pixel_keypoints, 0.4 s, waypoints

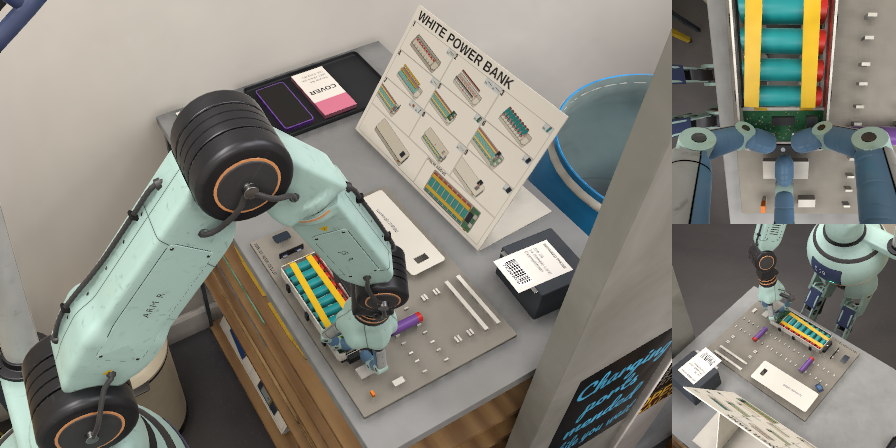R 38 206 1206, -10 53 84, 100 5 8, 18, tips 0 -17 130, 15 8 130, -16 9 133. Base. Camera 1062, 0 -67 -74

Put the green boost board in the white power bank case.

R530642507514687506527687505t500506499i491496496m512493492 B500500500
